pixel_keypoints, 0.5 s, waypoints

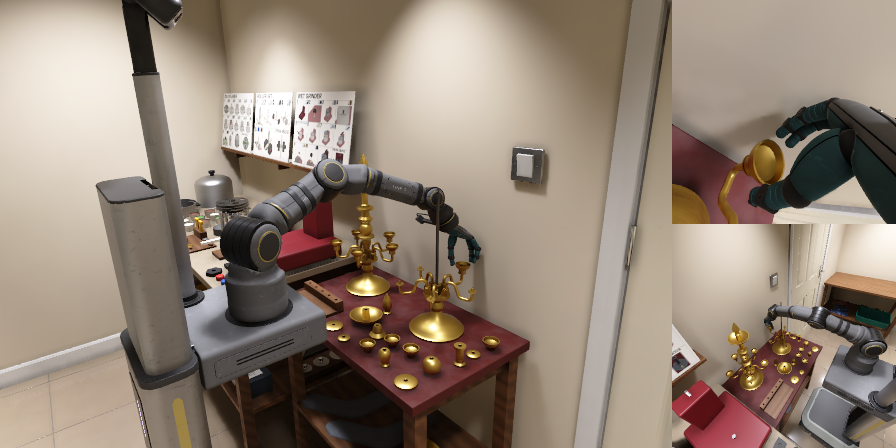R 367 105 1308, 6 99 11, 94 -10 31, 54, tips 12 6 105, 20 73 106, 5 72 105. Base. Camera 704, -6 -95 -31

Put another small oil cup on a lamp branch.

R576481516567544518590537523t500500500i500501500m500501500
